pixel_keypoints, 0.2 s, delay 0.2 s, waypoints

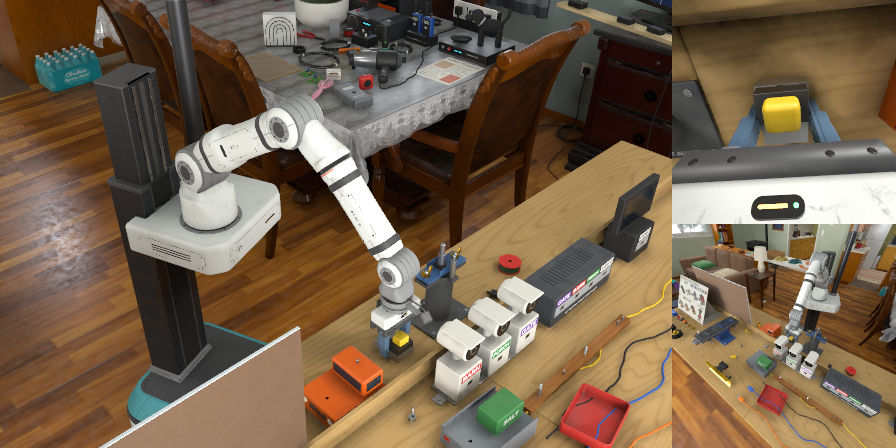R 131 273 1547, 1 82 58, -74 39 -55, 52. Base. Camera 1127, -1 -82 -57

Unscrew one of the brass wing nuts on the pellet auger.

R558620501568666503543693499
